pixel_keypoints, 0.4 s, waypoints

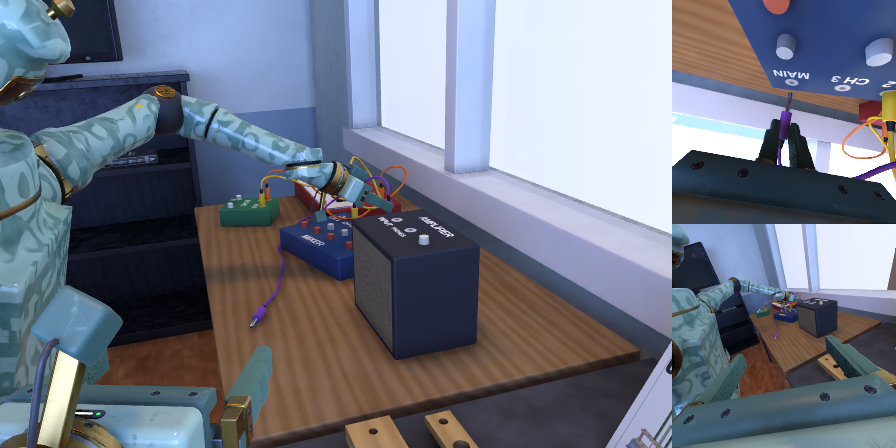R -111 98 382, 11 -19 98, 99 -1 -12, 110. L 106 -41 1192, 82 38 43, -34 -29 89, 14. Base. Camera 471, -5 -95 -32

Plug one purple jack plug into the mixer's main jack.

R242865500 L504447504546479498551482509 B500500500
